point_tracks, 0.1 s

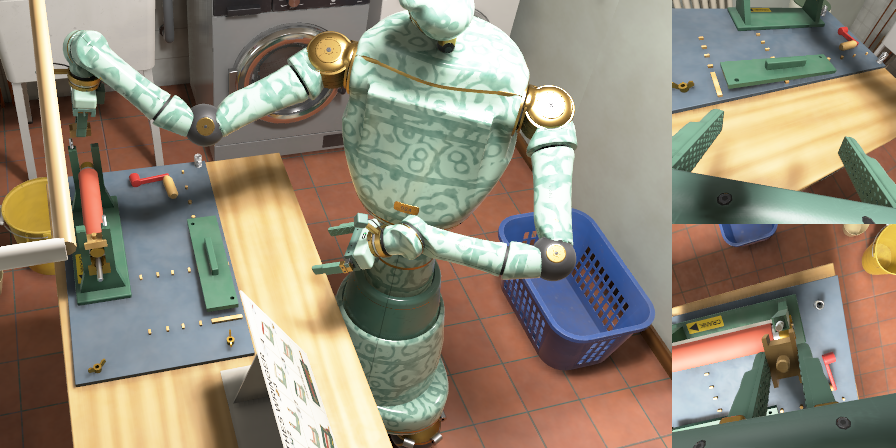R -576 -219 1887, -26 70 67, -26 -71 65, 26. L -21 57 1843, -85 14 50, 28 -68 68, 110. Base. Camera 1532, 9 -69 -71
0: (82.8, 82.9, 1.807)
1: (80.5, 132.6, 1.872)
2: (79.1, 119.5, 1.902)
10: (373.3, 241.9, 1.783)
11: (334.0, 228.9, 1.887)
12: (316.7, 270.1, 1.799)
base: (0.000, 0.000, 0.000)

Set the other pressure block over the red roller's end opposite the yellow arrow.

0: (83.0, 86.0, 1.813)
1: (81.1, 134.1, 1.881)
2: (79.9, 123.9, 1.905)
